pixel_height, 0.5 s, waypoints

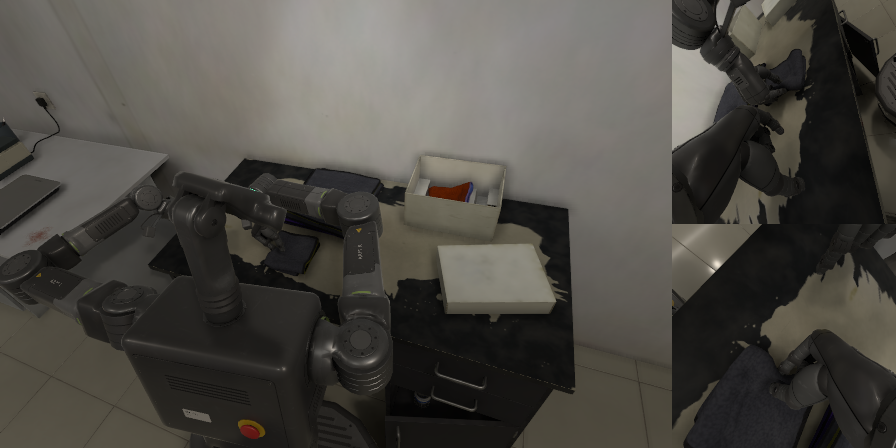R -267 846 777, 43 89 -16, -83 45 32, 3, tips 17 30 125, 19 53 126, 7 44 66, -10 41 58, -21 40 53. L -460 794 777, 1 100 9, -100 2 -8, 47, tips 15 -5 125, 15 -90 125, 6 -43 74, -10 -40 66, -22 -39 60. Base. Camera 870, -7 70 71, 99 10 0

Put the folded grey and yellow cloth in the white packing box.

R288226113509524504497t499515496i500486495m500501498r500502498l500502498 L213237090497488498499t500500500i500500500m500500500r500500500l501500499 B500500500
